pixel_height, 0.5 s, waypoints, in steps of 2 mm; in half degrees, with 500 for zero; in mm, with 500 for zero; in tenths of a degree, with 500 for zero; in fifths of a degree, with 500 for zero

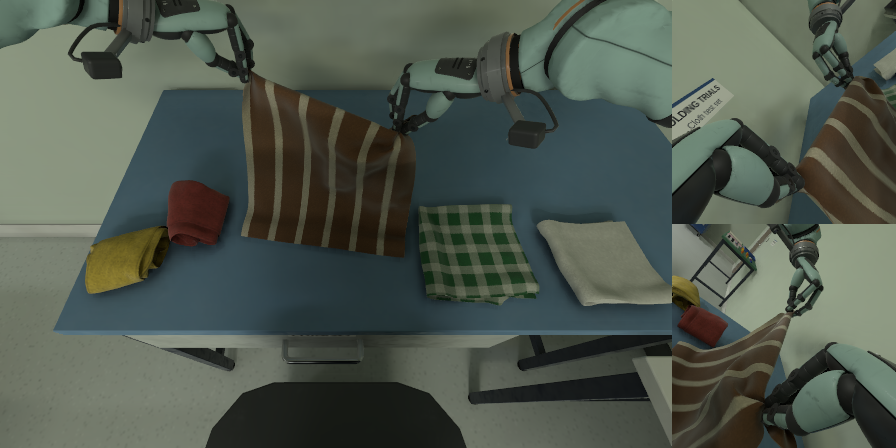R 87 284 329, -28 95 14, -84 -31 44, 0, tips 13 30 105, 18 41 105, 5 42 105. L -122 247 383, 31 94 16, -83 35 -43, 0, tips 11 -39 103, 17 -36 103, 3 -42 107. Base. Head 0 48. Camera 1298, 0 86 52, 100 0 0

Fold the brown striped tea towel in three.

R405112524501498502500t504532483i498480489m499490494 L229054545501503498500t506476486i498515491m502514491 B500500500 E500499
